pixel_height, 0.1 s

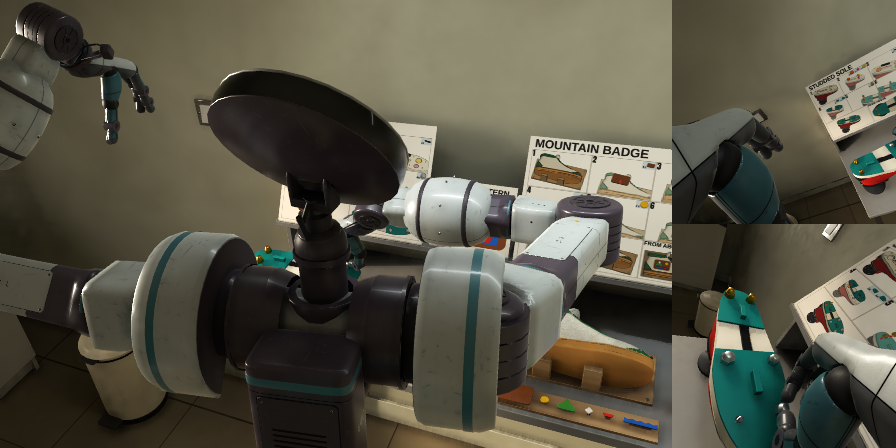R -68 1004 1317, 0 100 0, -48 0 88, 3, tips 22 41 134, 28 72 136, 9 56 92. L -478 534 1241, 0 100 0, -24 0 -97, 119, tips 21 14 152, 30 -130 154, 6 -130 154. Base. Camera 1216, -6 56 83, 99 10 0

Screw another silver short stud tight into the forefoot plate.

R349262212500500500501t503498499i499502499m500500499 L128119682 B500500500
